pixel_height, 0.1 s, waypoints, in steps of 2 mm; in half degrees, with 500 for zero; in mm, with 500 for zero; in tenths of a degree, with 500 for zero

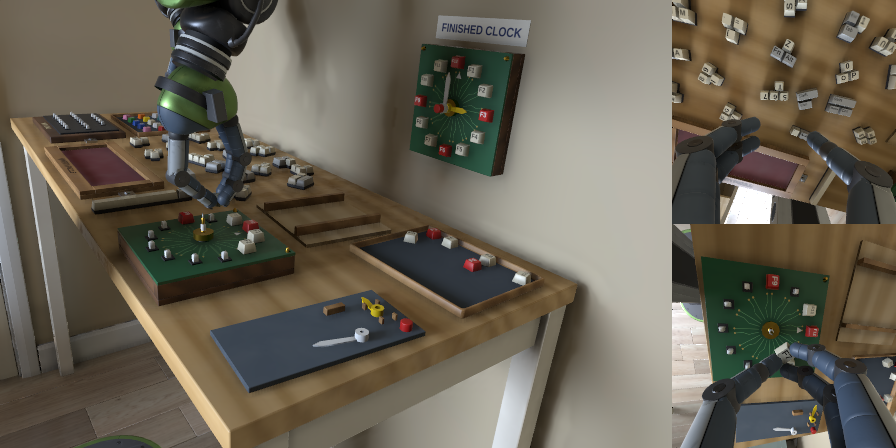R -133 210 609, 13 98 16, 70 -20 68, 2, tips 0 -10 144, 12 15 146, -12 2 144. L -268 174 1046, 1 100 0, 77 -1 -64, 50, tips 0 34 145, 12 -34 146, -12 -33 147. Base. Camera 1129, 2 37 93, 100 -6 0

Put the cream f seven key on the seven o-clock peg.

R164199453501555514498t500505498i500492497m500500499 L193101477500500500501t500500500m500500500 B500500500
